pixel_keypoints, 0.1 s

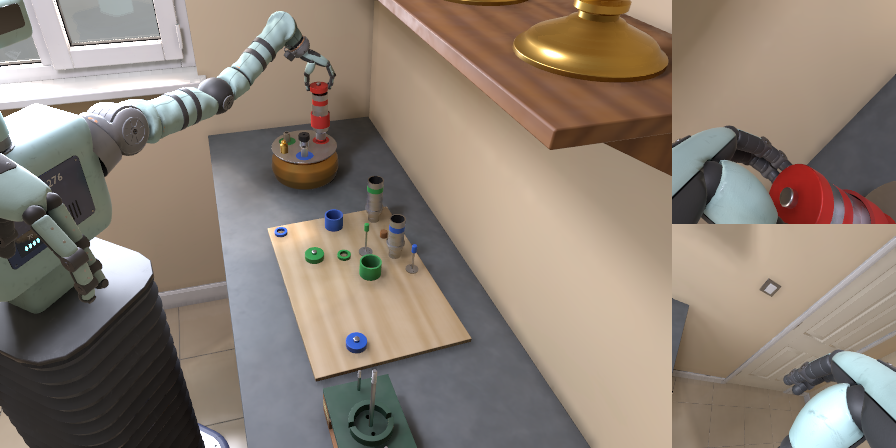R -236 33 423, 0 79 62, 91 26 -33, 81, tips 13 -10 103, 18 89 104, 3 90 105. L -48 -410 1531, 1 78 63, -96 17 -20, 48, tips 13 -6 104, 20 -67 105, 5 -66 105. Base. Camera 920, 0 -79 -62

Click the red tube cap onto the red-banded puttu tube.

R153363500171534500259585500 L479238495475298503492293499t501486499i499507499m500506498 B500500500
